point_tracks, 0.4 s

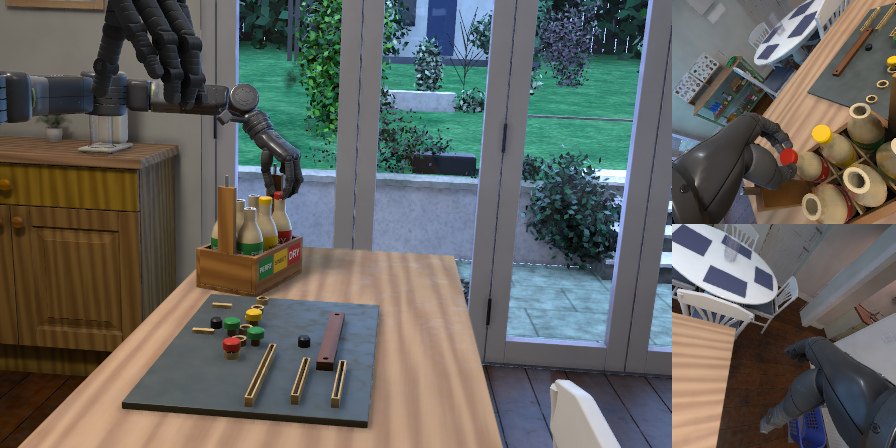R -172 -123 650, -4 97 22, 85 15 -51, 96, tips 15 -12 123, 21 106 124, 4 106 125, -13 107 122, -28 104 102. L -125 -73 1624, 0 97 22, -89 -10 44, 20, tips 16 -28 124, 24 -63 125, 6 -63 125, -10 -43 56, -22 -42 51. Base. Camera 494, 4 -97 -23
0: (141.6, -53.8, 0.623)
1: (100.5, 83.7, 0.680)
2: (192.4, 90.8, 0.621)
3: (0.015, -0.012, 0.123)
4: (0.021, 0.106, 0.124)
5: (0.004, 0.106, 0.125)
6: (-0.013, 0.107, 0.122)
7: (-0.028, 0.104, 0.102)
10: (278.5, 137.4, 1.597)
11: (271.8, 190.0, 1.633)
12: (287.1, 191.5, 1.615)
13: (0.016, -0.028, 0.124)
14: (0.024, -0.063, 0.125)
15: (0.006, -0.063, 0.125)
16: (-0.010, -0.043, 0.056)
17: (-0.022, -0.042, 0.051)
base: (0.000, 0.000, 0.000)

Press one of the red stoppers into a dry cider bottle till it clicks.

0: (139.1, -54.4, 0.622)
1: (98.4, 83.4, 0.679)
2: (190.2, 90.3, 0.620)
10: (277.6, 144.2, 1.600)
11: (273.5, 196.7, 1.632)
12: (283.0, 197.8, 1.621)
13: (0.019, -0.067, 0.107)
14: (0.021, -0.044, 0.118)
15: (0.005, -0.045, 0.117)
16: (-0.011, -0.043, 0.056)
17: (-0.021, -0.041, 0.051)
